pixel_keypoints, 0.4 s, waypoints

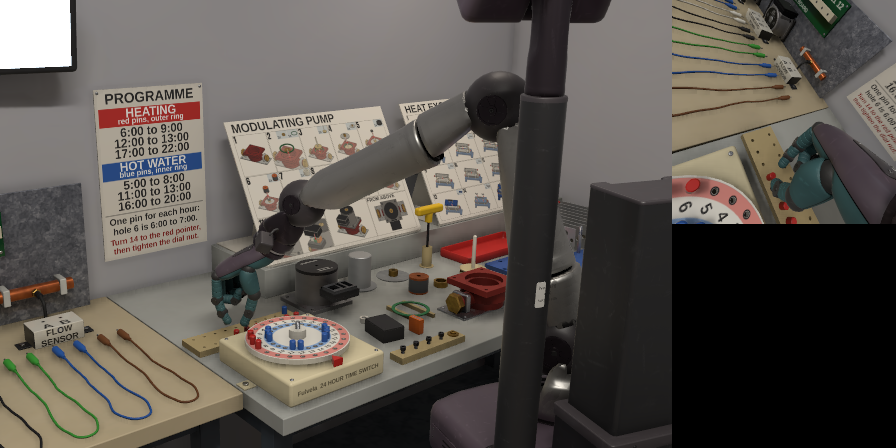R -170 160 1359, -1 96 28, -96 -9 26, 6, tips 15 31 124, 15 62 125, 6 43 74, -10 40 66, -22 39 59. Base. Camera 585, 1 -96 -28

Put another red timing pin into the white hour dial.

R398554503409656502391651504t500500500i500500500m500500500r500500500l500500500
